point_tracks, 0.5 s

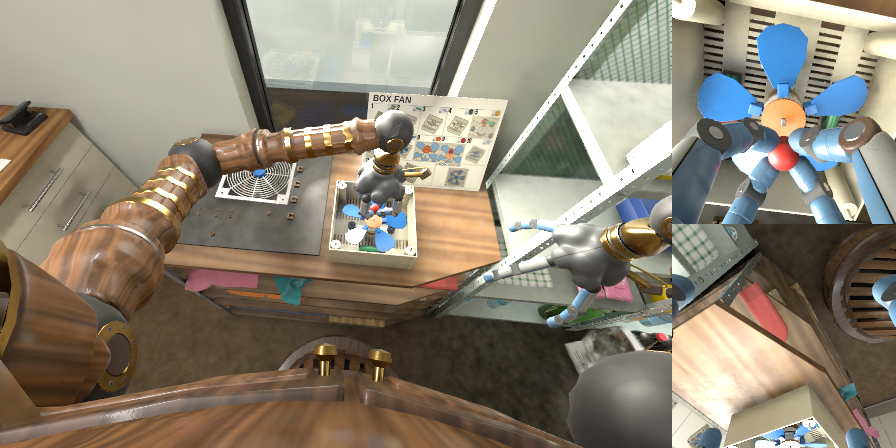R 449 107 637, -13 40 91, -98 8 -18, 195, tips 0 -110 179, 109 0 179, 0 109 179, -109 0 179. L 112 -46 815, -1 50 87, 76 57 -32, 20, tips 0 20 177, 20 0 176, -1 -20 177, -20 1 177. Base. Head 6 60. Camera 820, 0 -49 -87
0: (582.2, 254.5, 0.528)
1: (572.2, 265.3, 0.657)
2: (491.1, 275.8, 0.618)
3: (0.000, -0.110, 0.179)
4: (0.109, 0.000, 0.179)
5: (0.000, 0.109, 0.179)
6: (-0.109, 0.000, 0.179)
10: (379.9, 181.2, 0.711)
11: (379.3, 211.1, 0.809)
12: (368.2, 203.5, 0.821)
13: (0.000, 0.020, 0.177)
14: (0.020, 0.000, 0.176)
15: (-0.001, -0.020, 0.177)
16: (-0.020, 0.001, 0.177)
base: (0.000, 0.000, 0.000)
head: (0.098, 1.050)

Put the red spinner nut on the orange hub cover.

0: (581.6, 254.4, 0.528)
1: (571.8, 265.1, 0.656)
2: (490.5, 275.8, 0.617)
10: (381.4, 182.3, 0.715)
11: (378.9, 210.3, 0.815)
12: (372.0, 205.5, 0.823)
13: (0.000, 0.002, 0.167)
14: (-0.005, 0.000, 0.161)
15: (0.000, 0.006, 0.161)
16: (0.006, 0.000, 0.161)
head: (0.096, 1.050)
